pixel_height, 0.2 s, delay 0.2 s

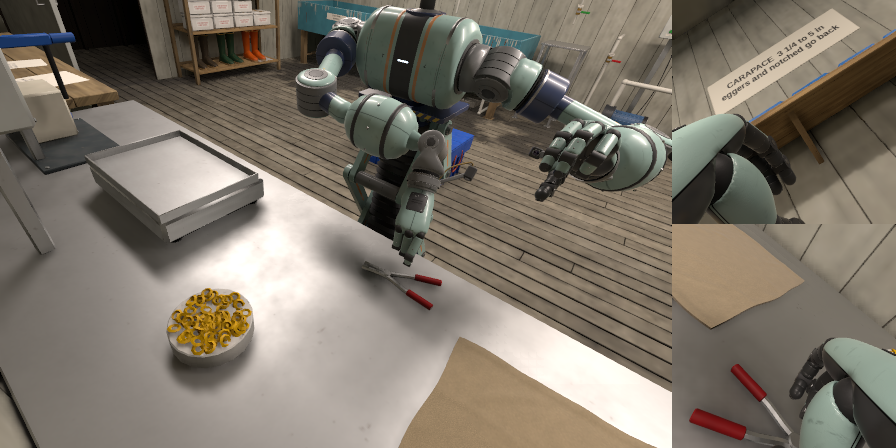R 194 471 522, 5 100 -2, -41 0 -91, 29, tips 16 17 107, 16 77 108, 7 44 74, -10 40 66. L 284 196 374, -67 34 -66, 24 94 24, 30, tips 15 -24 125, 24 -69 125, 6 -69 125, -10 -41 66. Camera 532, 5 61 79, 100 -8 0

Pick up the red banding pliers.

R409258055500500500501t500500500m500500500r500500500 L548178336500500500499t500500500i500501500r500500500
